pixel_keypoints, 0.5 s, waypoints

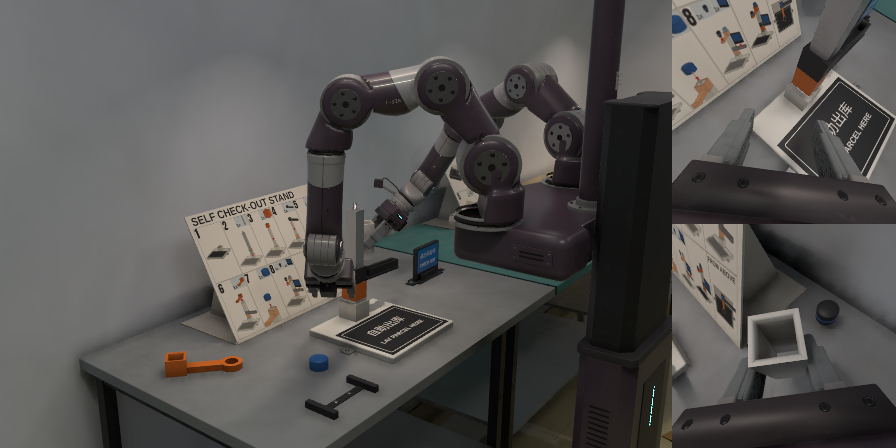R 80 43 1942, -71 70 2, -24 -27 93, 45. L -6 141 1534, 8 43 90, 100 2 -9, 67. Base. Camera 676, -1 -96 -27

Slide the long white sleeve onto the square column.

R574432419551490409538483403 L491565500517598500476596500 B500500500
